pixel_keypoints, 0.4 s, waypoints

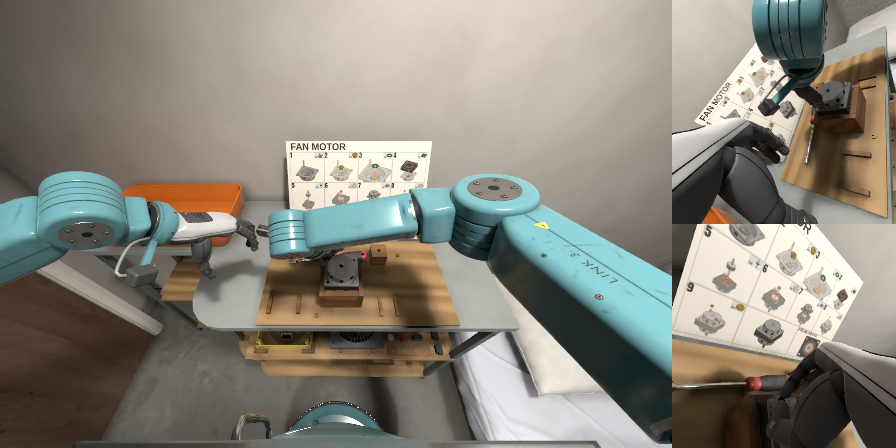R -16 84 556, 0 68 74, 64 -56 52, 0, tips 17 35 106, 18 57 108, 7 44 67. L -207 67 446, 0 68 73, -64 56 -52, 75, tips 15 -2 124, 24 -92 126, 6 -92 125. Base. Head 0 47. Camera 574, 0 -68 -73

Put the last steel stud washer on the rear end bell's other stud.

R491503509491554512494549504t500502499i501498498m500500500 L370484500375570504415528497t500500500i500500500m500500500 B500500500 E501500
